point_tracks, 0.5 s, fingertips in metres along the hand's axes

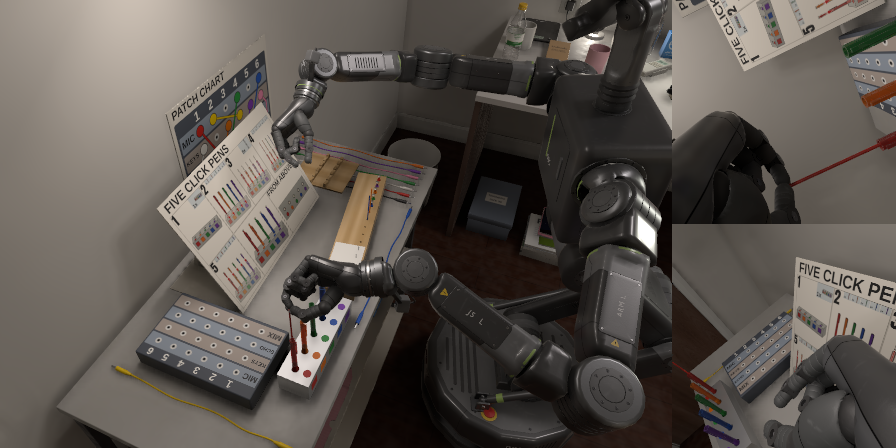R -74 -134 1047, 33 93 -18, -94 32 -9, 4, tips 15 33 124, 16 61 125, 6 43 75, -10 40 66, -21 39 60. L -83 143 820, -77 59 -22, 60 57 -57, 0, tips 18 -39 106, 19 -52 108, 7 -44 64, -10 -43 57, -22 -41 52. Base. Camera 1695, 0 -71 -70
0: (281.8, 108.0, 1.069)
1: (305.1, 157.0, 1.048)
2: (294.2, 160.5, 1.046)
3 thumb: (0.015, 0.033, 0.124)
4 index: (0.016, 0.061, 0.125)
5 middle: (0.006, 0.043, 0.075)
6 ring: (-0.010, 0.040, 0.066)
7 little: (-0.021, 0.039, 0.060)
10: (340.7, 265.3, 0.846)
11: (287.6, 314.3, 0.814)
12: (281.0, 306.2, 0.825)
13 thumb: (0.018, -0.039, 0.106)
14 index: (0.019, -0.052, 0.108)
15 middle: (0.007, -0.044, 0.064)
16 ring: (-0.010, -0.043, 0.057)
17 little: (-0.022, -0.041, 0.052)
base: (0.000, 0.000, 0.000)

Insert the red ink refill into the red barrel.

0: (281.8, 108.1, 1.069)
1: (305.1, 157.1, 1.048)
2: (294.1, 160.6, 1.046)
7 little: (-0.021, 0.039, 0.059)
10: (340.5, 290.0, 0.894)
11: (290.4, 337.3, 0.862)
12: (284.1, 329.3, 0.873)
13 thumb: (0.018, -0.042, 0.105)
14 index: (0.019, -0.048, 0.105)
15 middle: (0.007, -0.045, 0.064)
17 little: (-0.021, -0.041, 0.052)
